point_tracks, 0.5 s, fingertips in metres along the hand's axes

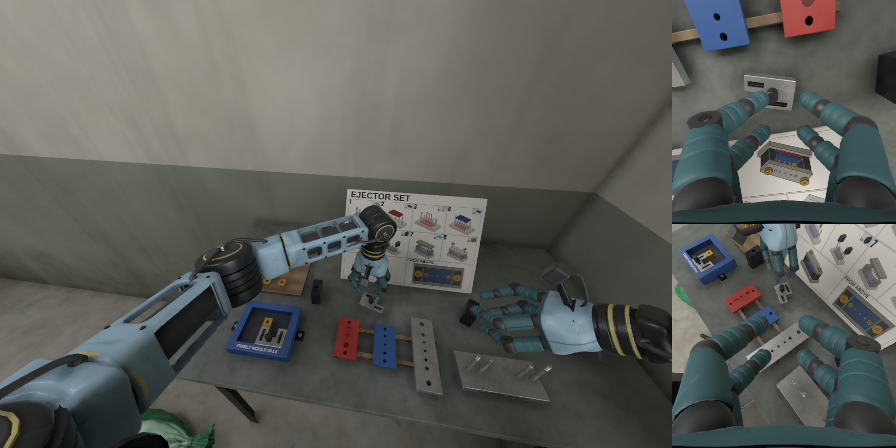R 271 157 400, -52 18 83, 72 -43 55, 26, tips 19 -21 131, 19 21 131, -19 21 131, -19 -21 131. L 90 175 632, 0 79 61, -94 -21 27, 27, tips 19 21 131, 19 -22 131, -19 -21 131, -19 21 131. Base. Camera 623, 0 -78 -62
0: (584.3, 323.8, 0.300)
1: (482.2, 319.2, 0.388)
2: (491.3, 302.8, 0.413)
3 thumb: (0.019, -0.021, 0.131)
4 index: (0.019, 0.021, 0.131)
5 middle: (-0.019, 0.021, 0.131)
6 ring: (-0.019, -0.021, 0.131)
10: (371.2, 255.3, 0.558)
11: (358.9, 282.8, 0.638)
12: (375.1, 287.5, 0.626)
13 thumb: (0.019, 0.021, 0.131)
14 index: (0.019, -0.022, 0.131)
15 middle: (-0.019, -0.021, 0.131)
16 ring: (-0.019, 0.021, 0.131)
base: (0.000, 0.000, 0.000)

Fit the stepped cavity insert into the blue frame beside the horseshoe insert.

0: (584.2, 323.8, 0.300)
1: (482.1, 319.4, 0.387)
2: (491.3, 302.7, 0.413)
3 thumb: (0.019, -0.022, 0.131)
4 index: (0.019, 0.022, 0.131)
5 middle: (-0.019, 0.022, 0.131)
6 ring: (-0.019, -0.022, 0.131)
10: (379.2, 255.6, 0.572)
11: (366.1, 282.4, 0.652)
12: (382.4, 286.3, 0.641)
